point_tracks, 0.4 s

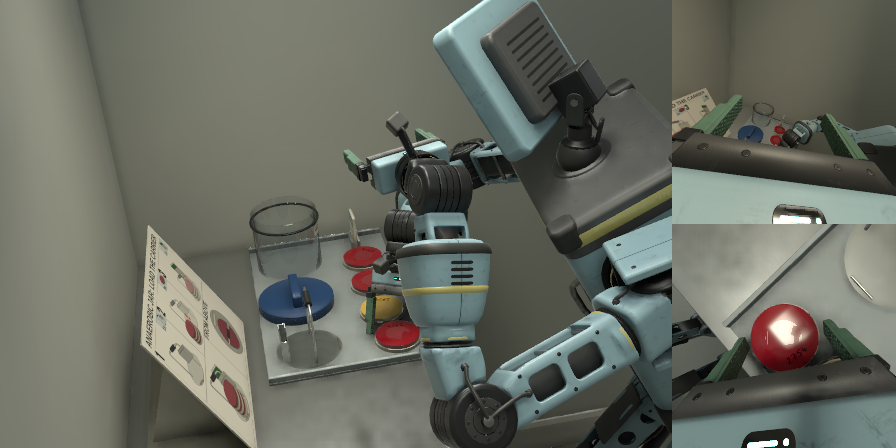R 122 214 1885, -8 100 2, -93 -8 36, 104. L 77 -119 1475, -31 -35 88, 93 -29 21, 110. Base. Camera 1098, -10 -88 -46
0: (401.5, 270.6, 1.882)
1: (426.6, 334.6, 1.863)
2: (367.1, 326.8, 1.907)
10: (413.9, 169.6, 1.369)
11: (422.6, 134.9, 1.488)
12: (345.6, 157.8, 1.461)
base: (0.000, 0.000, 0.000)

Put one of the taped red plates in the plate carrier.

0: (401.5, 270.8, 1.882)
1: (421.7, 334.2, 1.866)
2: (371.8, 327.6, 1.903)
